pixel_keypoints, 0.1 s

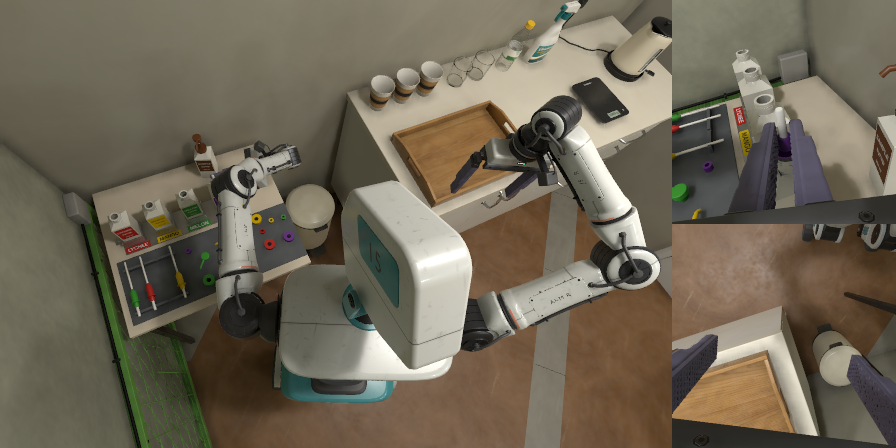R 352 -84 856, -12 39 91, -99 -6 -10, 128. L -391 -142 1154, -96 26 15, -19 -91 37, 13. Base. Camera 1231, 12 -39 -91

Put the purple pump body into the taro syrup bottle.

R672406500 L413419504379430502380439506 B500500500
